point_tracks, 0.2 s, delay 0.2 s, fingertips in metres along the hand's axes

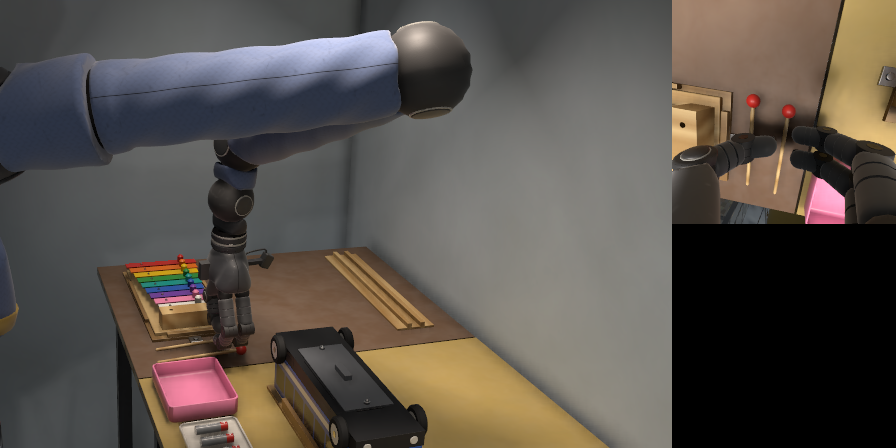R -200 201 1564, -10 92 37, 44 38 -81, 16, tips 0 -20 159, 15 18 160, -15 18 160. Base. Camera 719, 6 -95 -31
0: (225.7, 275.6, 1.519)
1: (218.8, 331.7, 1.579)
2: (225.6, 341.4, 1.549)
3 thumb: (0.000, -0.020, 0.159)
4 index: (0.015, 0.018, 0.160)
5 middle: (-0.015, 0.018, 0.160)
base: (0.000, 0.000, 0.000)

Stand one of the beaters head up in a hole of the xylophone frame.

0: (228.3, 288.5, 1.519)
1: (219.5, 340.8, 1.585)
2: (226.3, 352.0, 1.557)
base: (0.000, 0.000, 0.001)
